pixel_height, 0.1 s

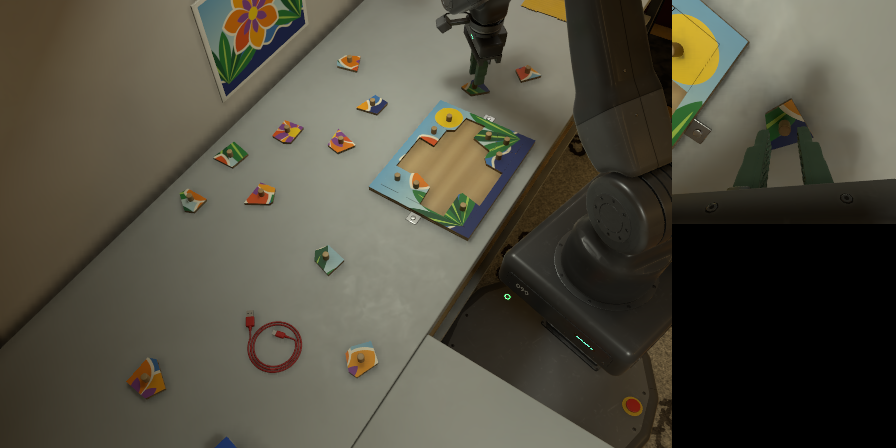R 244 890 969, 0 100 0, -16 0 99, 24. Base. Camera 937, -6 83 55, 100 8 0

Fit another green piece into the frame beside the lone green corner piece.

R475078034 B500500500
